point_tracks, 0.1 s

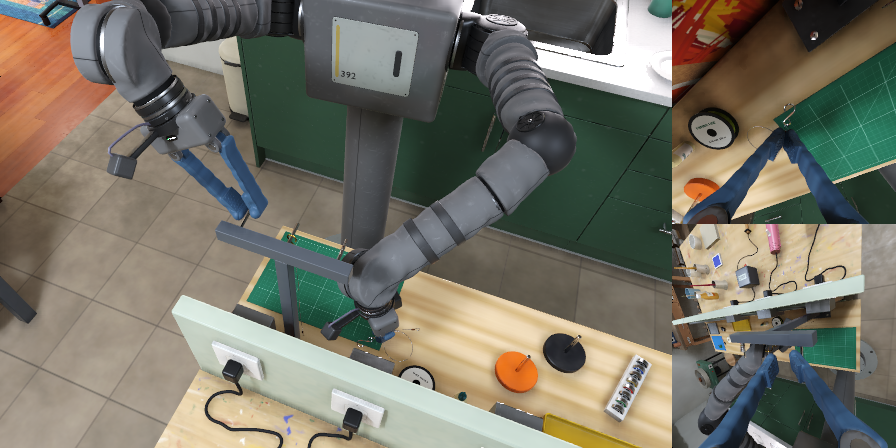R -122 -26 692, 47 68 57, -80 6 59, 18. L 92 216 1000, 17 53 83, -39 -74 55, 0. Camera 957, 2 -60 -80
0: (191.8, 137.0, 0.625)
1: (256.5, 203.2, 0.681)
2: (237.2, 205.5, 0.704)
10: (375.3, 308.1, 0.900)
11: (379.1, 327.3, 1.005)
12: (383.5, 335.9, 0.994)

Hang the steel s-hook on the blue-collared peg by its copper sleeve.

0: (192.0, 136.8, 0.625)
1: (256.6, 203.0, 0.681)
2: (237.3, 205.3, 0.704)
10: (382.1, 293.7, 0.896)
11: (385.2, 314.3, 1.002)
12: (389.7, 322.8, 0.991)
